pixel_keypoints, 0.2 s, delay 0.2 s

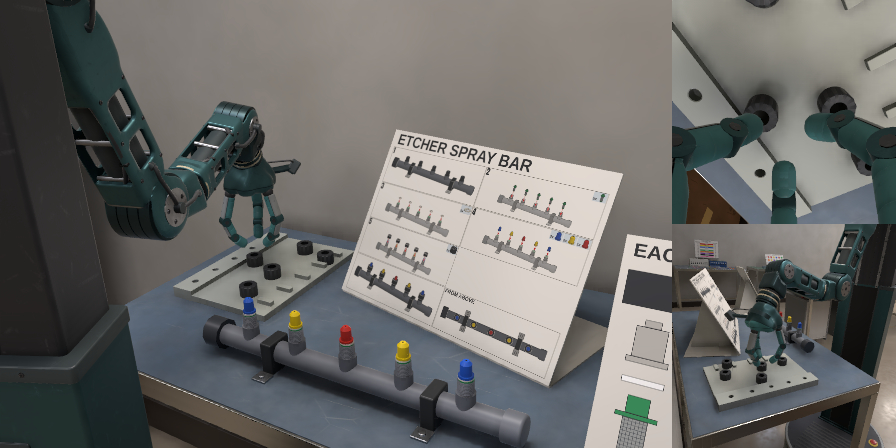R -150 23 1268, 6 93 35, -4 36 -93, 35, tips 0 -26 152, 22 13 153, -23 13 152. Base. Camera 556, -6 -93 -37

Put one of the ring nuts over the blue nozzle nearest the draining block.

R409431516418511518413529515t500500500i500500500m500500500 B500500500
